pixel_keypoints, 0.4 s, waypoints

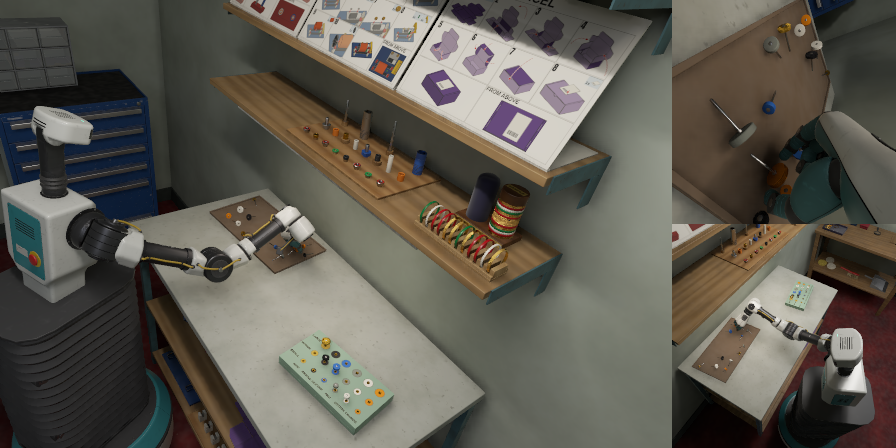R -156 89 1889, 22 57 79, -69 -49 54, 22, tips 15 21 124, 16 73 126, 6 44 74, -10 40 66, -22 39 60. Base. Camera 1189, 13 -81 -57

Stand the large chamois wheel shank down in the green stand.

R450507500461536502456530499t500504500i499493499m500500500r500500500l501501499 B500500500
